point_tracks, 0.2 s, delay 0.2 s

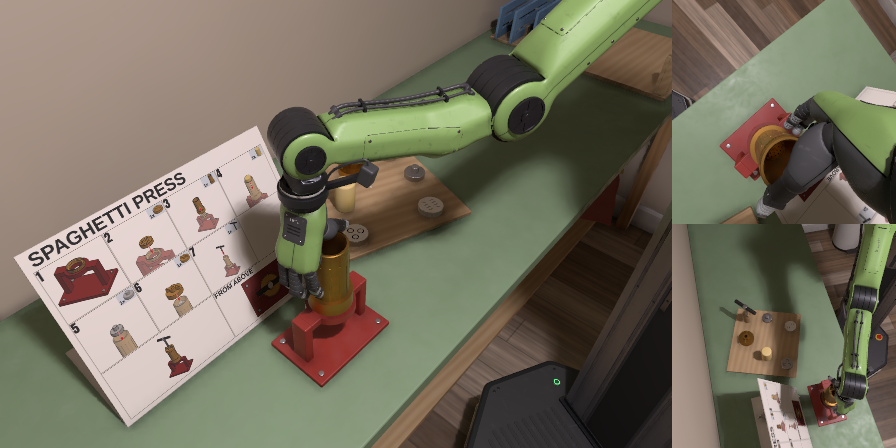R -11 50 826, 30 23 93, -39 92 -10, 94, tips 15 -7 124, 21 101 125, 4 102 126, -13 101 122. Base. Camera 796, -1 -73 -68
0: (298.2, 240.3, 0.715)
1: (342.3, 221.4, 0.832)
2: (312.4, 292.5, 0.820)
3: (0.015, -0.007, 0.124)
4: (0.021, 0.101, 0.125)
5: (0.004, 0.102, 0.126)
6: (-0.013, 0.101, 0.122)
base: (0.000, 0.000, 0.000)

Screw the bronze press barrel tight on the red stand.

0: (298.4, 240.1, 0.714)
1: (341.1, 223.7, 0.831)
2: (313.7, 289.4, 0.820)
3: (0.015, -0.003, 0.124)
4: (0.021, 0.095, 0.125)
5: (0.004, 0.098, 0.126)
6: (-0.013, 0.098, 0.121)
